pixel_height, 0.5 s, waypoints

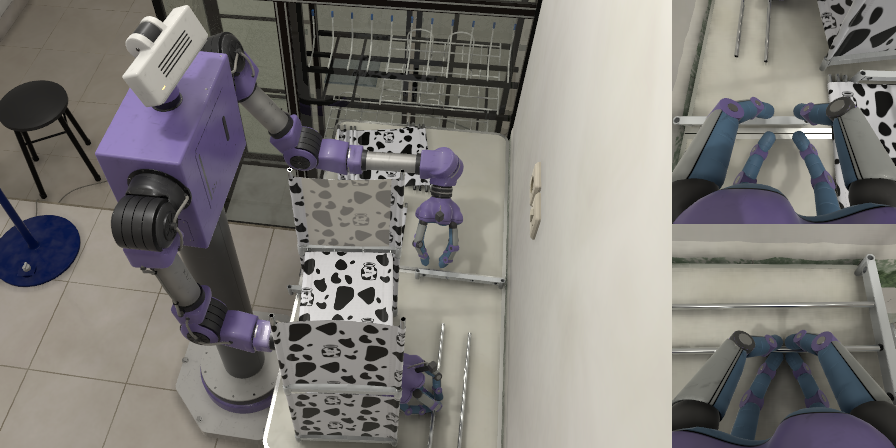R 180 1718 703, 64 75 -17, -67 43 -61, 14, tips 0 -16 178, 16 0 178, -1 17 178, -17 2 178. L 213 1665 1105, -11 74 -66, -78 -47 -40, 46, tips 0 32 179, 33 0 179, 0 -33 178, -33 0 179. Camera 1743, -3 80 60, 100 4 0

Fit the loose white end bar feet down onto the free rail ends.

R432401025500500500486t499507496i494506497m506494497r507494496 L433258078500500500501t500500500i501500501m501500500r500500499
